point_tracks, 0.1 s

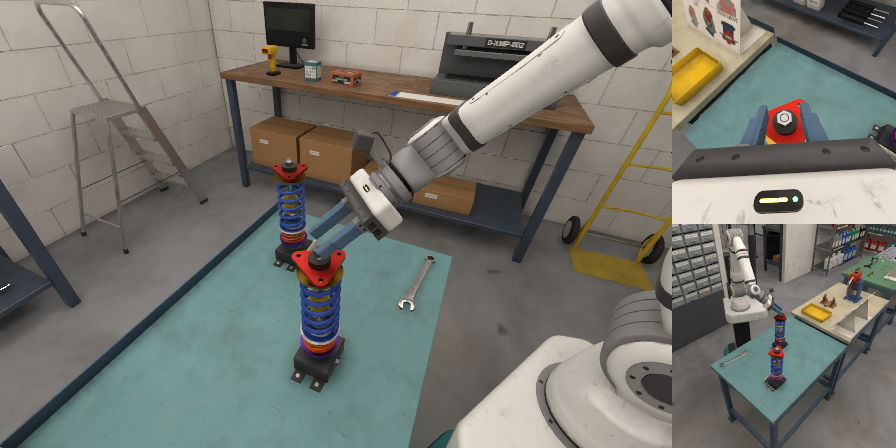R -23 26 505, -77 61 18, -28 -57 77, 40. Camera 652, 3 -81 -59
0: (380.6, 191.5, 0.484)
1: (325.4, 251.5, 0.482)
2: (316.1, 228.3, 0.528)

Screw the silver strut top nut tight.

0: (384.3, 166.5, 0.464)
1: (332.5, 233.7, 0.470)
2: (322.4, 211.6, 0.516)
